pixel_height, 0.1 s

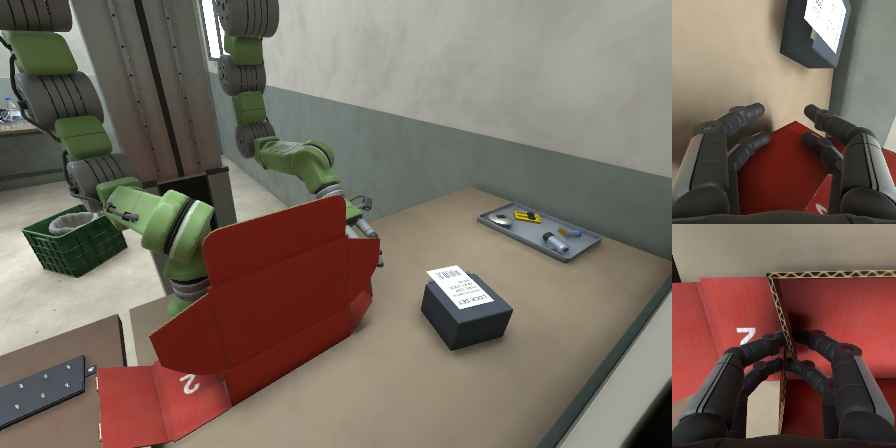R -196 454 341, 1 100 0, 80 -1 60, 0, tips 18 2 143, 18 15 144, -18 6 141, -18 -7 141. L 61 392 504, 44 69 -57, 35 -72 -60, 44, tips 18 30 147, 18 -30 147, -18 -24 145, -18 30 146. Base. Camera 488, 0 50 87, 100 -1 0

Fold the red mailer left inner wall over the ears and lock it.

R217355030501500501500t500514491i500482493m500485492r500515492 L350269104501515480501t500501500i500499500m500493502r500500500 B500500500
